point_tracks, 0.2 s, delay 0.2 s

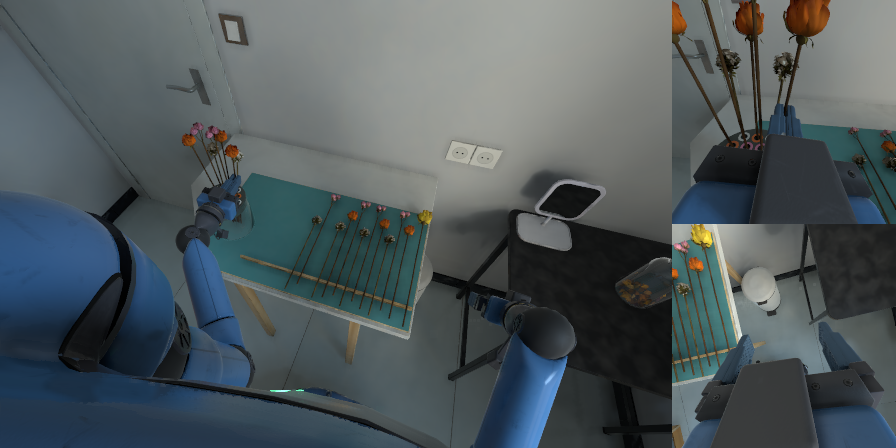R 364 188 672, 20 10 97, 93 30 -22, 94. L -290 -125 852, 24 -74 63, 96 29 -2, 4. Base. Head 22 54. Camera 834, 0 -59 -81
0: (516.2, 317.1, 0.555)
1: (469.6, 296.9, 0.685)
2: (522.2, 315.4, 0.659)
10: (213.6, 209.1, 0.777)
11: (238.3, 180.7, 0.852)
12: (230.5, 178.3, 0.853)
base: (0.000, 0.000, 0.000)
head: (0.383, 0.943)

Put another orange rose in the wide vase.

0: (515.9, 316.7, 0.555)
1: (469.4, 296.7, 0.685)
2: (521.9, 315.1, 0.660)
10: (213.8, 209.0, 0.778)
11: (241.0, 181.6, 0.854)
12: (228.2, 177.7, 0.855)
